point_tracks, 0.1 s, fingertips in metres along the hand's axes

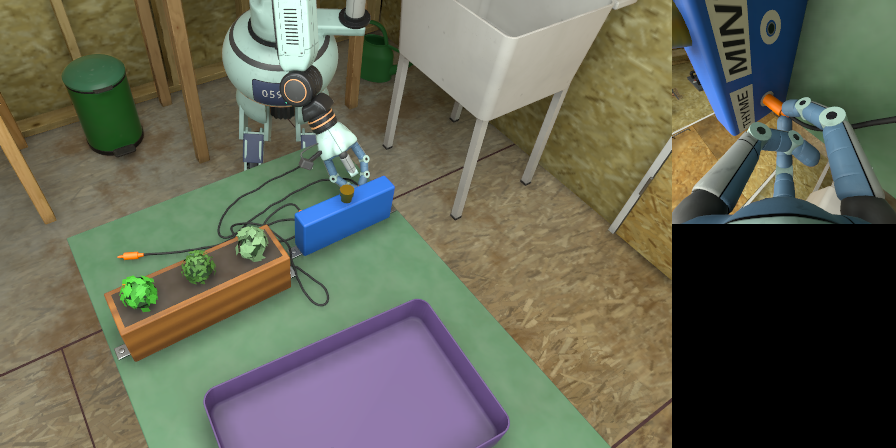R 54 -88 1209, 50 80 34, -14 -32 94, 15, tips 0 28 101, 13 -1 144, -4 3 141. Base. Camera 1723, 4 -64 -77
0: (332.2, 137.9, 1.168)
1: (360.7, 185.6, 1.193)
2: (357.8, 181.7, 1.225)
3 thumb: (0.000, 0.028, 0.101)
4 index: (0.013, -0.001, 0.144)
5 middle: (-0.004, 0.003, 0.141)
base: (0.000, 0.000, 0.000)

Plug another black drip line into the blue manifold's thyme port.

0: (330.4, 136.5, 1.174)
1: (358.7, 183.9, 1.200)
2: (356.1, 180.4, 1.230)
4 index: (-0.004, 0.000, 0.137)
5 middle: (0.010, -0.002, 0.133)
